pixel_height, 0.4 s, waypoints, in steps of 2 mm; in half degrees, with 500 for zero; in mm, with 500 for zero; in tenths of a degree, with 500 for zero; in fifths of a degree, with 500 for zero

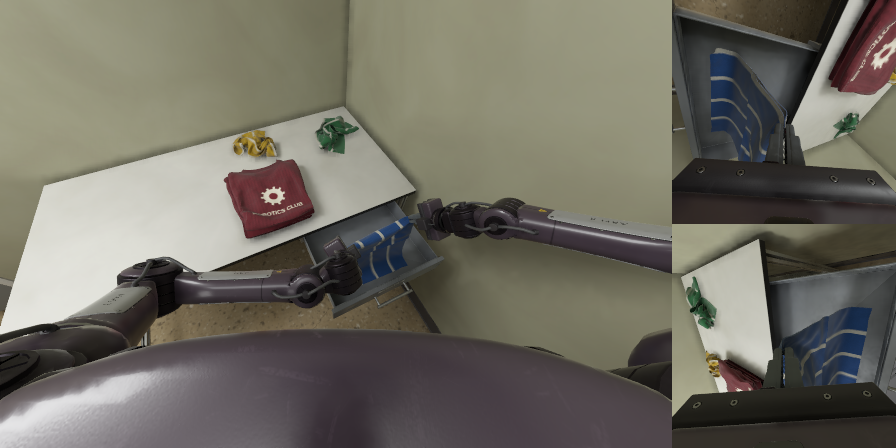R 250 603 404, -27 78 56, 34 62 -71, 2. L 19 603 290, 2 78 63, -54 -52 66, 2. Base. Head 0 57. Camera 1566, 0 84 54, 100 0 0

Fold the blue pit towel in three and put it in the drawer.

R408214477504500502502 L338245477498500503498 B500500500
